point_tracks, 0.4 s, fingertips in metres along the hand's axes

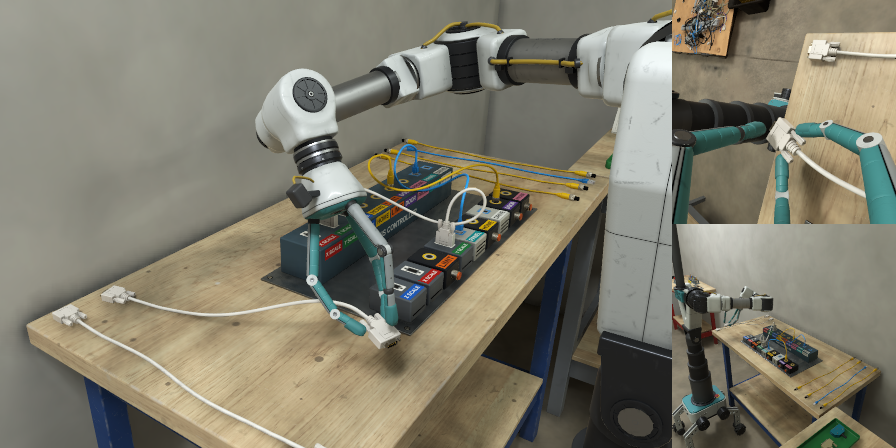R 51 119 758, 34 94 -8, -49 25 83, 37, tips 0 -29 200, 20 10 201, -20 9 201. Base. Camera 532, 0 -91 -41
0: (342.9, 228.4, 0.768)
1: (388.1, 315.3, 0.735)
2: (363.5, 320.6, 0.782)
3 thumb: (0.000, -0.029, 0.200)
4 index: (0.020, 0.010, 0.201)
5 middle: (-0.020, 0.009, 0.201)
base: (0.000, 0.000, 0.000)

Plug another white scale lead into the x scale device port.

0: (381.4, 169.8, 0.761)
1: (393.2, 265.5, 0.762)
2: (381.9, 259.1, 0.801)
3 thumb: (0.000, -0.030, 0.199)
4 index: (0.008, 0.008, 0.198)
5 middle: (-0.008, 0.008, 0.198)
